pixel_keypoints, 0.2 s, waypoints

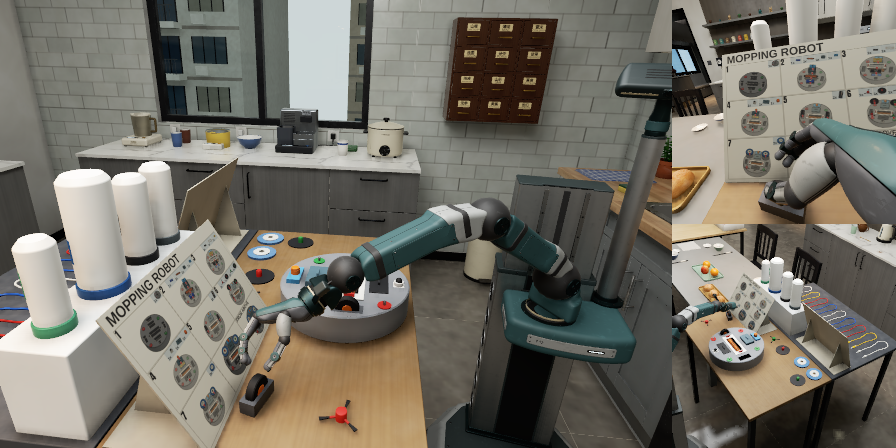R -149 258 796, -29 87 -39, -93 -15 34, 32, tips 15 23 124, 24 70 126, 6 70 125. Base. Camera 1495, 2 -93 -37

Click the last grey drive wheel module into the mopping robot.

R442616501434712501409700503t500500500i500500500m500500500 B500500500
